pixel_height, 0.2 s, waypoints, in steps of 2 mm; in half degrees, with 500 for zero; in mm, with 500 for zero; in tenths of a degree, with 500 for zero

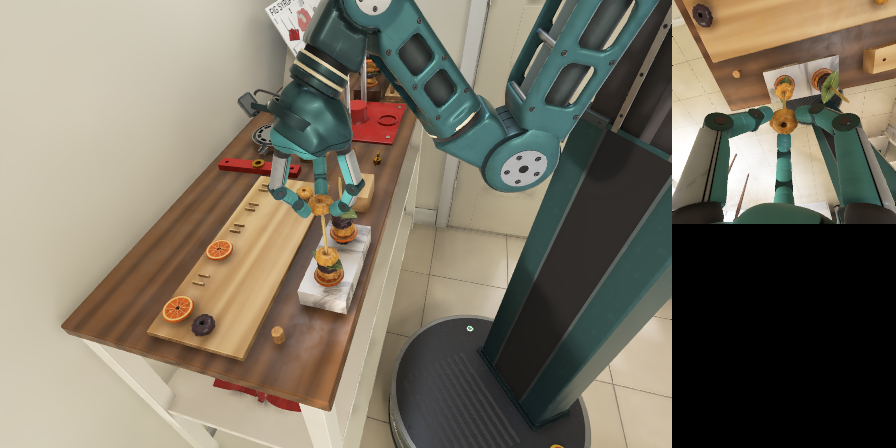R -42 320 386, -1 100 0, 86 1 51, 31, tips 0 -24 152, 21 12 152, -20 11 152. Base. Camera 1356, -5 69 73, 100 7 0

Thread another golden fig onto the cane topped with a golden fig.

R320206512500500500485t500506498i493496497m506496497 B500500500
